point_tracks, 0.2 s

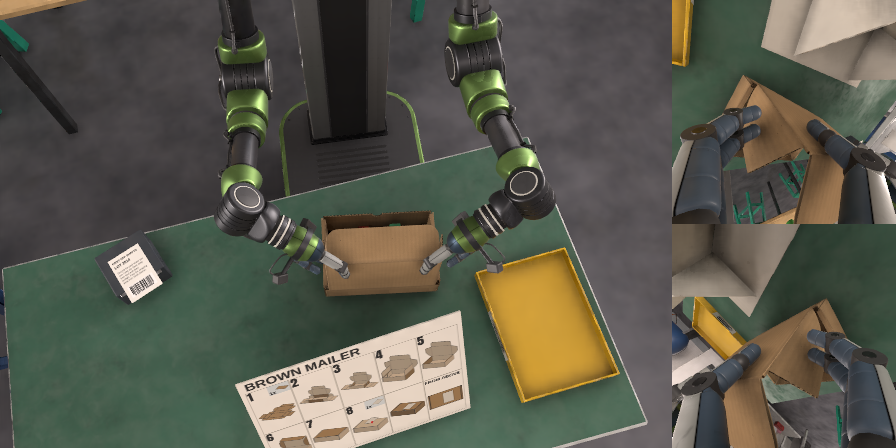R -11 88 1279, 48 44 76, -76 -22 61, 51, tips 0 -35 146, 12 33 147, -12 34 147. L 202 76 1274, -39 49 78, -76 30 -57, 50, tips 0 34 146, 12 -33 147, -12 -34 147. Base. Camera 2210, -4 -37 -93
0: (297.5, 242.0, 1.188)
1: (343.0, 271.9, 1.258)
2: (315.9, 262.7, 1.301)
3: (0.000, -0.035, 0.146)
4: (0.012, 0.033, 0.147)
5: (-0.012, 0.034, 0.147)
10: (471.0, 232.7, 1.180)
11: (425.0, 267.6, 1.254)
12: (448.9, 255.7, 1.294)
13: (0.000, 0.034, 0.146)
14: (0.012, -0.033, 0.147)
15: (-0.012, -0.034, 0.147)
base: (0.000, 0.000, 0.000)

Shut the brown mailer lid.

0: (300.2, 224.8, 1.203)
1: (345.0, 255.2, 1.273)
2: (318.4, 246.7, 1.315)
10: (465.0, 216.0, 1.195)
11: (419.8, 251.1, 1.269)
12: (443.4, 240.0, 1.309)
15: (-0.012, -0.033, 0.147)
